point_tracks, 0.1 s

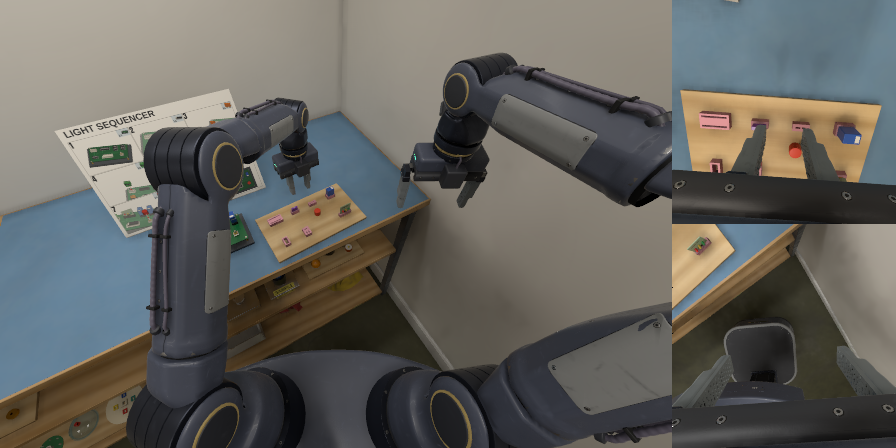R 188 -46 534, 0 60 80, 100 0 0, 110. L -104 -108 784, 0 60 80, 85 -42 32, 37. Camera 651, 0 -60 -80
0: (451.3, 149.5, 0.438)
1: (397.4, 199.5, 0.534)
2: (463.4, 199.2, 0.534)
10: (293.8, 152.0, 0.688)
11: (307.5, 182.0, 0.793)
12: (289.9, 189.4, 0.775)

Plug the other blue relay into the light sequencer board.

0: (451.4, 149.5, 0.438)
1: (397.4, 199.5, 0.534)
2: (463.5, 199.3, 0.534)
10: (312.8, 148.4, 0.703)
11: (323.7, 178.3, 0.808)
12: (306.9, 185.6, 0.790)
